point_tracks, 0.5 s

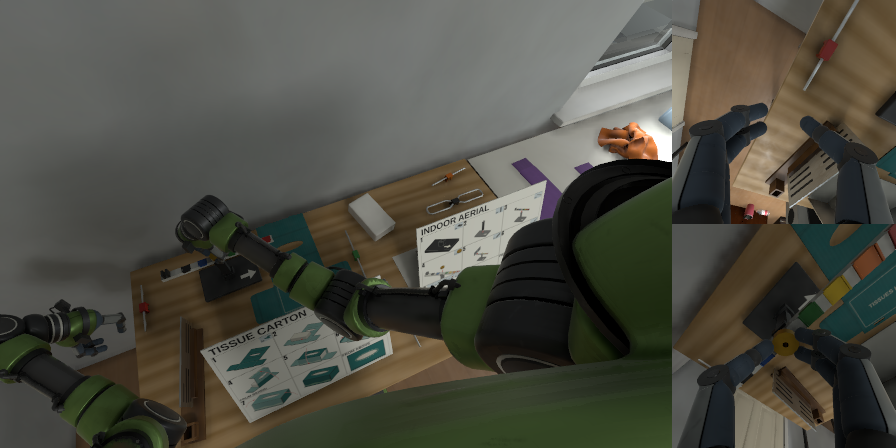R -339 83 845, 0 51 86, 96 24 -14, 22, tips 0 -20 145, 12 20 147, -12 18 146. L -573 286 777, 0 50 86, 72 -60 35, 36, tips 0 27 145, 12 -26 146, -12 -26 146. Base. Camera 1708, 0 -50 -86
0: (194.9, 232.4, 0.741)
1: (205.2, 251.4, 0.848)
2: (219.0, 255.1, 0.842)
3: (0.000, -0.020, 0.145)
4: (0.012, 0.020, 0.147)
5: (-0.012, 0.018, 0.146)
10: (74.3, 325.5, 0.674)
11: (119.7, 327.8, 0.787)
12: (98.3, 343.8, 0.768)
13: (0.000, 0.027, 0.145)
14: (0.012, -0.026, 0.146)
15: (-0.012, -0.026, 0.146)
base: (0.000, 0.000, 0.000)

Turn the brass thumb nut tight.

0: (194.3, 232.4, 0.738)
1: (202.8, 257.0, 0.836)
2: (220.3, 249.4, 0.848)
3: (0.000, -0.023, 0.145)
4: (0.012, 0.024, 0.147)
5: (-0.012, 0.023, 0.146)
10: (74.3, 325.4, 0.674)
11: (119.7, 327.7, 0.787)
12: (98.3, 343.7, 0.768)
